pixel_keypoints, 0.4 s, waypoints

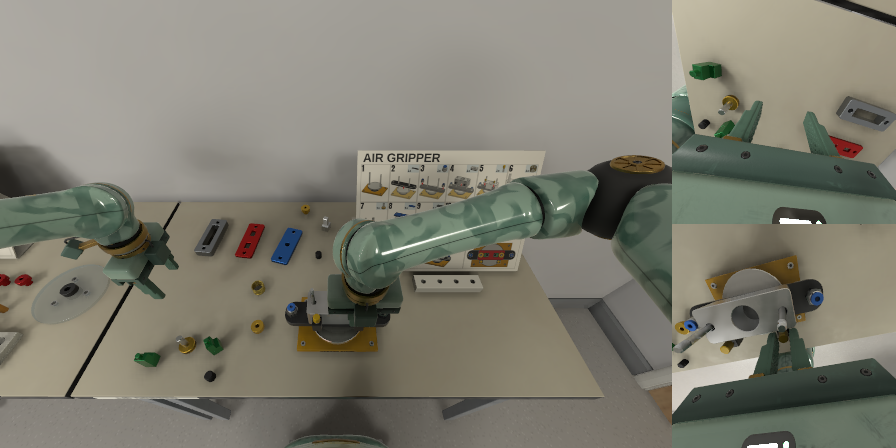R 44 174 484, 1 67 74, 100 -1 0, 16. L -361 116 556, 0 66 75, 0 -75 66, 59. Base. Head 0 48. Camera 593, 0 -67 -74

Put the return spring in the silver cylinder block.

R528589491512638493534638493 L298529501338561494325601509 B500500500
